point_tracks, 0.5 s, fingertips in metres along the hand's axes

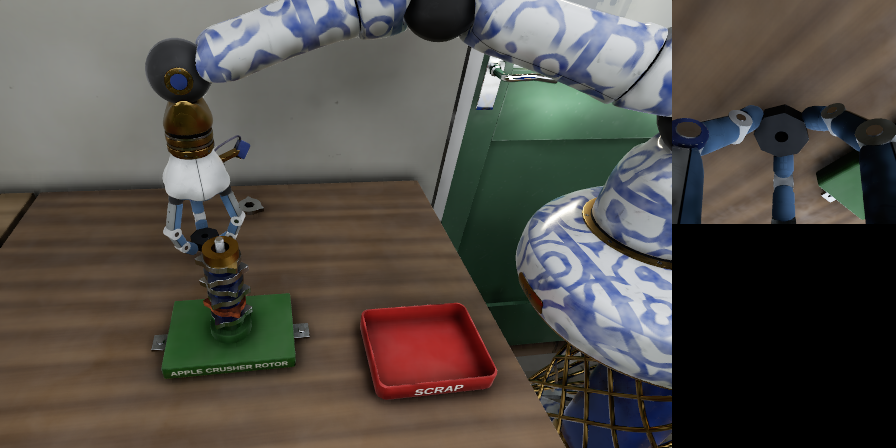R -201 19 660, -6 80 60, 43 56 -71, 36, tips 0 -27 147, 22 12 146, -23 13 147. Base. Camera 478, 6 -79 -61
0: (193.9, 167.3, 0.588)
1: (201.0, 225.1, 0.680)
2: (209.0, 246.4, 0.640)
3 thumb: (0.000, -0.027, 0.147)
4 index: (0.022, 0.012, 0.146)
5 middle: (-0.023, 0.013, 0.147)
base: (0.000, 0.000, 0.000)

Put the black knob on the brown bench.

0: (195.8, 181.3, 0.604)
1: (203.6, 237.9, 0.692)
2: (208.8, 253.8, 0.663)
3 thumb: (0.000, -0.011, 0.141)
4 index: (0.012, 0.002, 0.141)
5 middle: (-0.012, 0.002, 0.141)
